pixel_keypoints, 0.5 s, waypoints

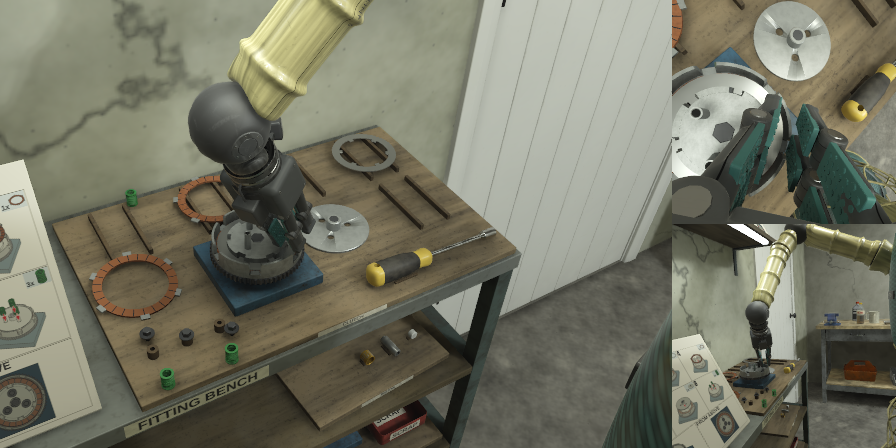R -59 5 978, 23 48 84, 88 26 -39, 17. Base. Camera 747, 6 -76 -65

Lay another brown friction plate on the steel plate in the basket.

R425353466438432469464440471 B500500500
